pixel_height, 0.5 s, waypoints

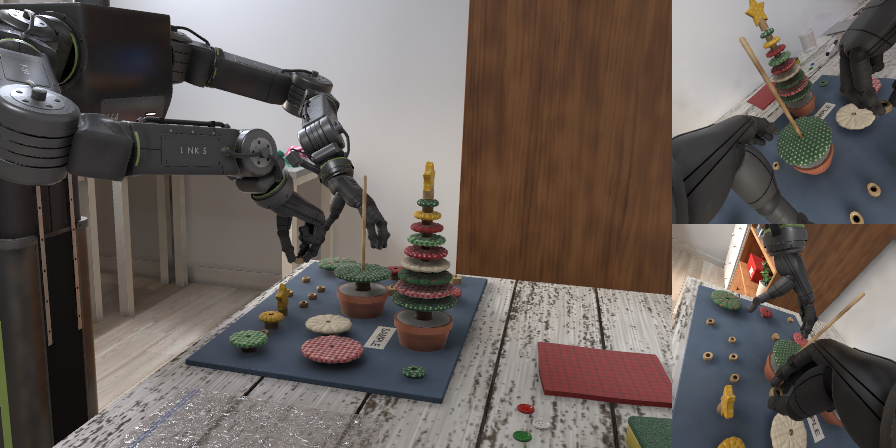R -56 289 1073, -3 99 12, 85 -4 52, 9, tips 13 28 105, 21 48 106, 6 50 106, -8 35 51, -18 34 46. L 23 294 1179, -11 97 -20, -79 4 62, 81, tips 13 19 98, 17 -98 99, 3 -99 100, -10 -99 97, -24 -95 81. Base. Camera 409, 0 22 98, 100 -1 0

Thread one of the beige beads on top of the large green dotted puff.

R330177238500529500491t500507498i499497499m499497498r500500500l500500500 L318245102509519492500t500501500i500500500m500500500r500500500l500499499 B500500500
